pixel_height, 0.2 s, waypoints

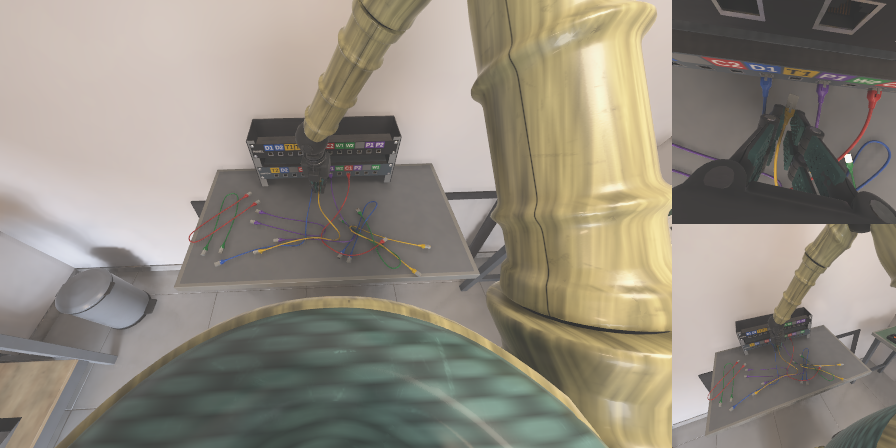R -58 591 601, 2 97 24, 99 1 -13, 11. Base. Head -3 54. Camera 674, 0 81 59, 100 0 0

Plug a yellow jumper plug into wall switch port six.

R319182083500499500489 B500500500 E503496
